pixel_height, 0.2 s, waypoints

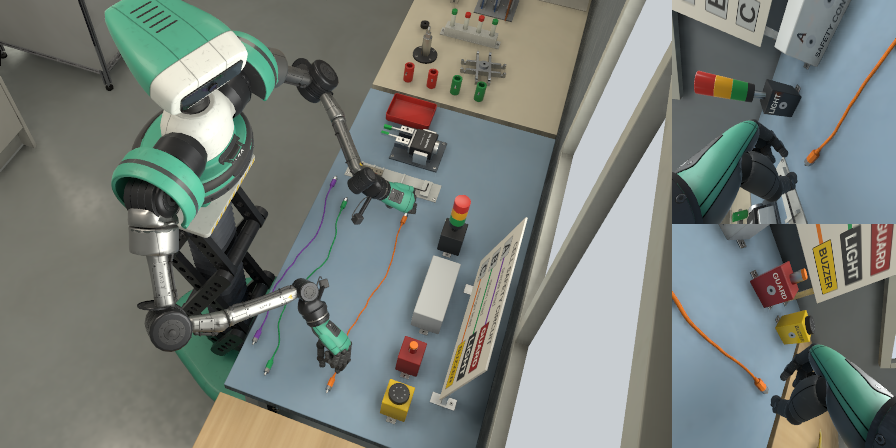R 14 1613 678, -19 86 -47, 92 0 -38, 13, tips 15 27 124, 15 68 125, 6 43 74, -10 40 66, -21 39 59. L 226 1614 1175, 20 86 48, -92 0 39, 14, tips 15 -26 124, 16 -67 125, 6 -44 74, -10 -40 66, -22 -39 59. Base. Camera 1681, 1 82 57, 100 -2 0

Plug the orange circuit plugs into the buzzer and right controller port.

R331377018501500498487t502524493i503478493m500500496r500500496l501500497 L401219016499500499493t500494499i501506499m500500499r500500499l500500499 B500500500
